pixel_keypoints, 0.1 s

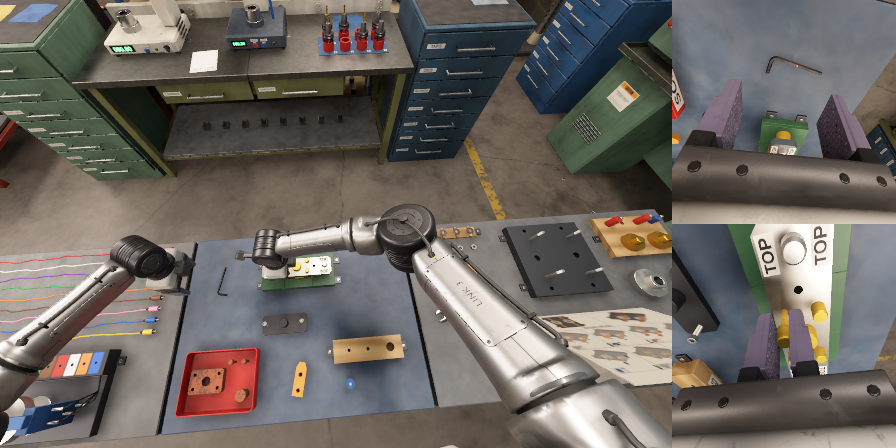R -161 138 745, 0 46 89, -8 -88 46, 13. L -420 149 679, 0 46 89, -8 -88 46, 70. Base. Camera 1691, 0 -46 -89

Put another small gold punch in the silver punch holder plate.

R438546502446571506447561498 L320558500352556500345603500 B500500500
